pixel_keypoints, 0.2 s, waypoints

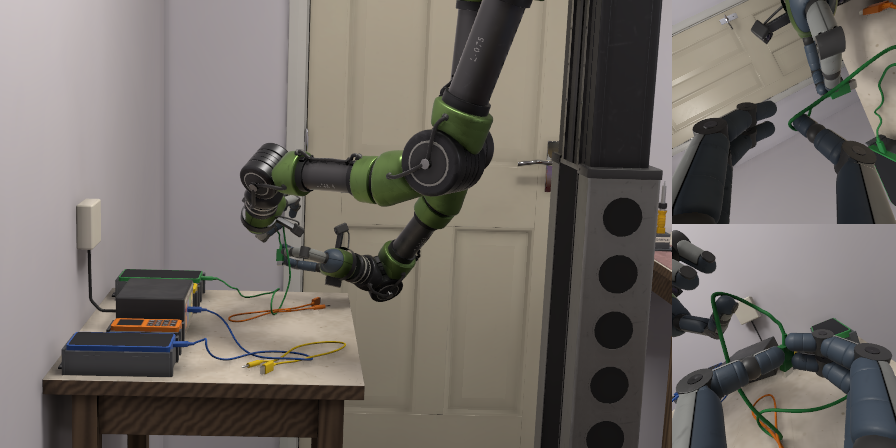R -111 54 2056, -97 -21 -13, -16 16 97, 3, tips 0 -8 126, 12 10 130, -12 14 133. L -103 -13 2005, 24 9 97, -56 83 6, 17, tips 0 18 146, 12 -16 146, -12 -16 146. Base. Camera 1347, 3 -98 -17

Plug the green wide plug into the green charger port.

R501557501443539500442540497t500503499i500496498m500491494 L424481487439501488447481488t500500500i500500500m500500500 B500499500
